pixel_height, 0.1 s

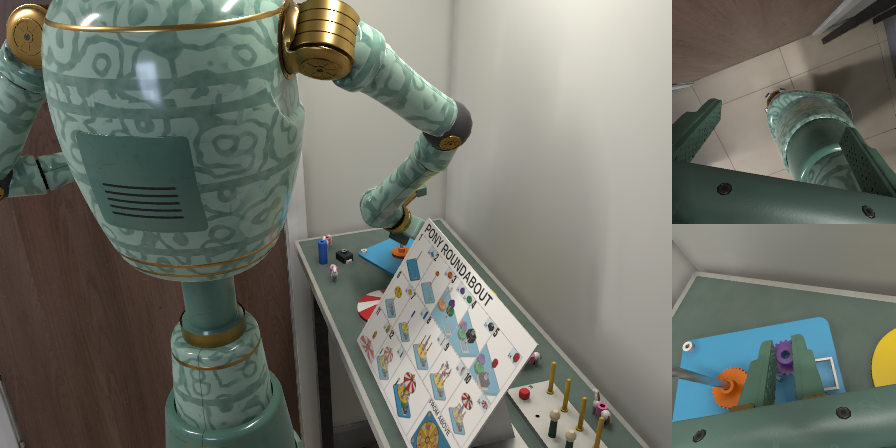R 189 782 1434, 58 65 49, 65 0 -76, 16. L -410 689 1373, 7 98 20, 94 0 -33, 110. Base. Camera 866, -2 46 89, 100 4 0

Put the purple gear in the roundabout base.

R421234078497477503492 L165222177 B500500500
